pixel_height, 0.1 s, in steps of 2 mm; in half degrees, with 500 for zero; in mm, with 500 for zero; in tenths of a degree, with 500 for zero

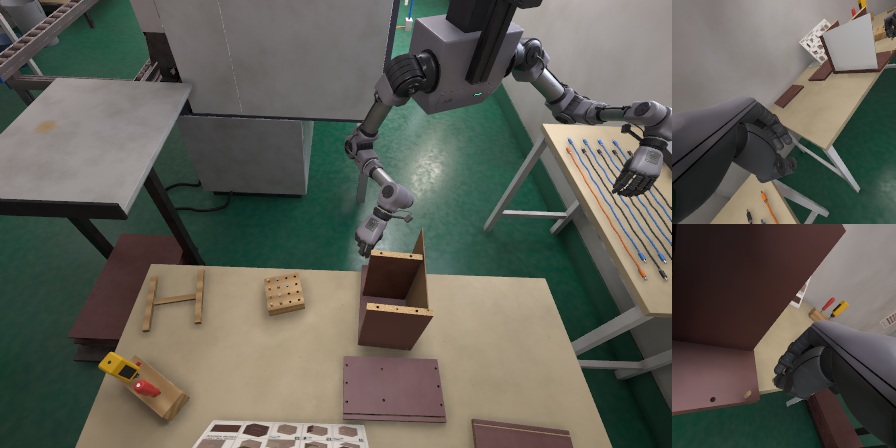R 142 986 634, -11 98 -14, -60 -17 -78, 0, tips 15 40 124, 21 54 125, 5 52 125, -12 43 56, -28 41 51. L 933 763 757, -13 98 -14, 45 19 87, 19, tips 15 -30 124, 22 -64 126, 5 -64 125, -12 -65 122, -32 -65 109. Base. Camera 1855, 3 79 61, 100 -3 0

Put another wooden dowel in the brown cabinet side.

R381256429509485496500t501509497i500495498m500497498r500500500l500500500 L617187546t500501501i500500500m500500500r500501500l499500500 B500500500
